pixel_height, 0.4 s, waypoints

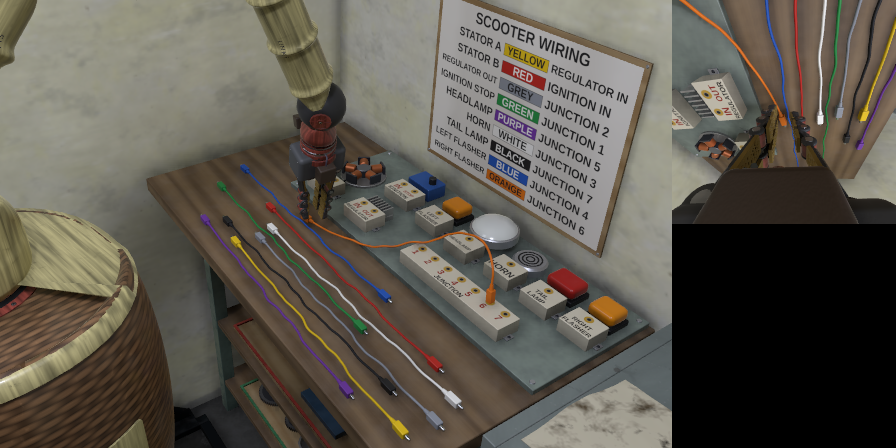R -44 743 1150, -8 94 33, -90 8 -44, 21. Base. Camera 806, 0 56 83, 100 0 0

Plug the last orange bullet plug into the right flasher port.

R311209036495474507500 B500500500
